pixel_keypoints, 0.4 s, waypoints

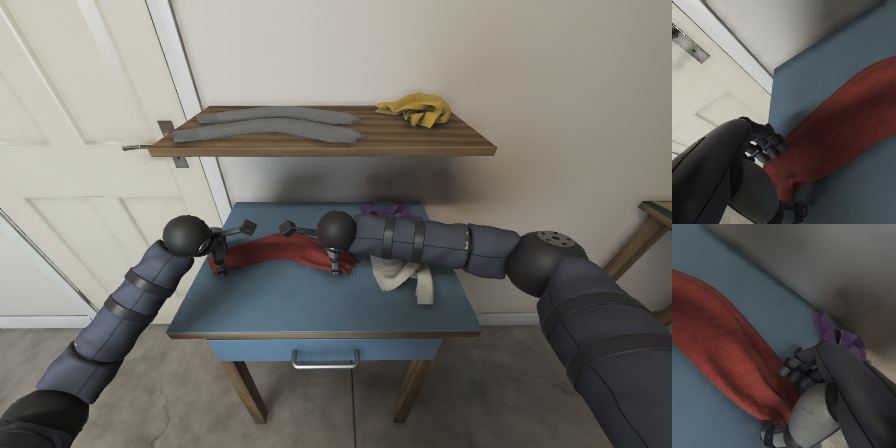R 6 90 669, 1 75 66, 17 -65 74, 60, tips 15 9 124, 21 84 125, 4 85 125, -12 85 122, -27 87 109. L -288 94 663, -3 74 67, 34 64 -69, 60, tips 15 -9 124, 21 -85 126, 4 -84 125, -12 -85 121, -28 -87 109. Base. Head 0 38. Camera 1308, 0 -79 -62

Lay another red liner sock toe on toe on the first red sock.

R505476421504552432506519430t500501500i500500500m500500500r500500500l500500500 L359478429375552439380520439t500501500i500500500m500500500r500500500l500501500 E500500
